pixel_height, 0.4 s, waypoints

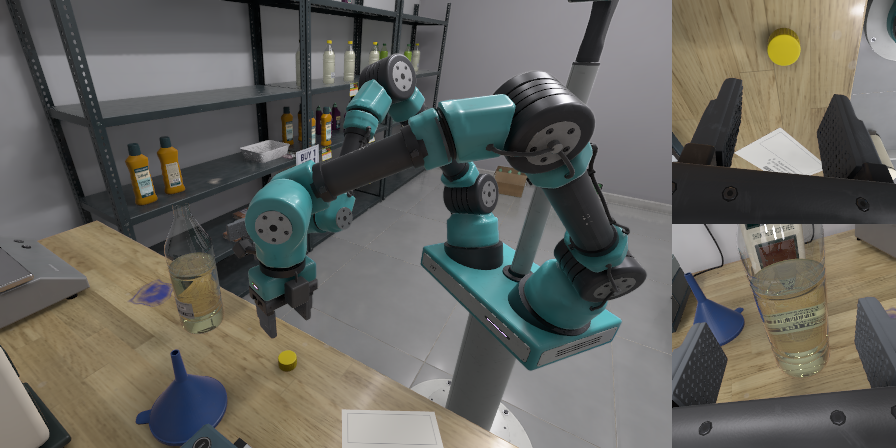R -181 371 633, -71 -1 -70, -70 1 71, 94. L -75 407 445, 0 100 0, 77 0 64, 56. Camera 520, 1 46 89, 100 -2 0

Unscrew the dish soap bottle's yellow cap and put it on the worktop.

done
